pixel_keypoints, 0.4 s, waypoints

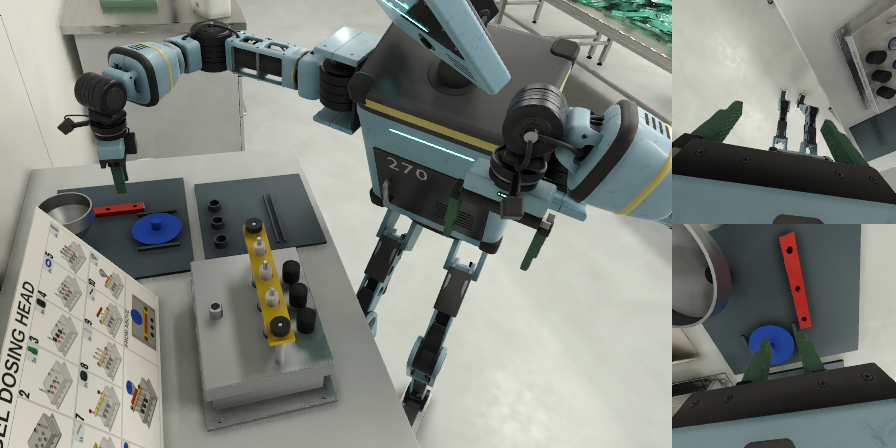R -470 -93 1101, -8 76 64, -25 -64 73, 36. L 225 29 745, -8 75 66, -85 -39 34, 110. Base. Camera 1612, 8 -75 -65

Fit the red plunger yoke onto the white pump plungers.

R267392559278469557279447554 L674431500 B500500500
